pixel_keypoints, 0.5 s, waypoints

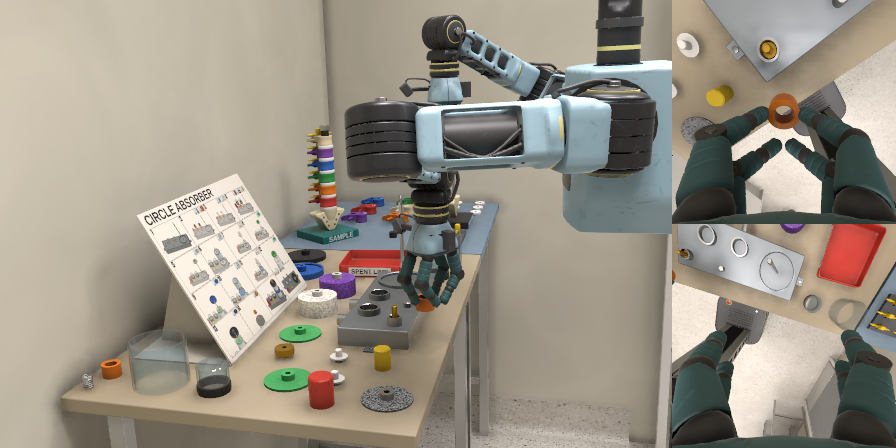R 226 -168 1445, 5 97 23, -3 -23 97, 112, tips 19 -66 131, 19 66 131, -19 66 131, -19 -66 131. L 164 124 1186, 5 97 24, 80 -18 57, 27, tips 19 21 131, 19 -22 131, -19 -9 127, -19 9 127. Base. Camera 506, -5 -97 -23

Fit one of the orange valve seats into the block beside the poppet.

R607290500t500500500i500500500m500500500r500500500 L593467491600568488588574495t500492498i500514496m500500500r500500500
